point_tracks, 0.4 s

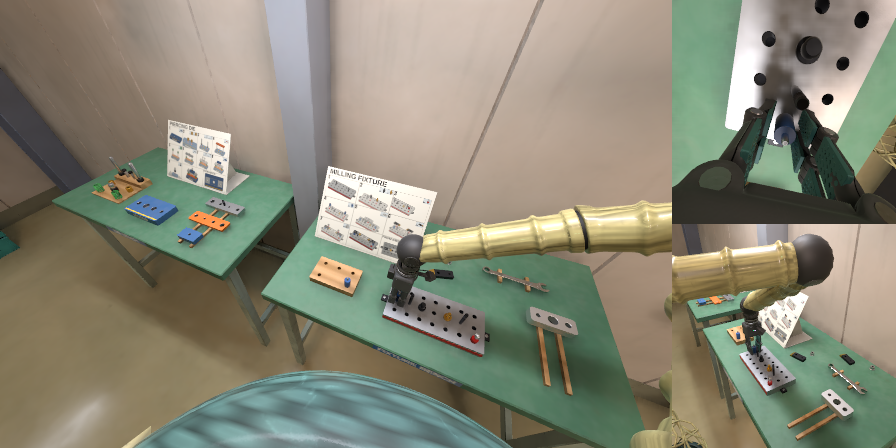R 206 236 822, 0 72 70, -41 63 -65, 30. Base. Camera 1643, 0 -71 -70
0: (404.2, 273.6, 0.739)
1: (399.0, 288.3, 0.839)
2: (395.2, 300.9, 0.806)
base: (0.000, 0.000, 0.000)

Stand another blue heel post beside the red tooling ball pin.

0: (405.9, 264.4, 0.709)
1: (400.3, 280.8, 0.809)
2: (396.4, 293.5, 0.776)
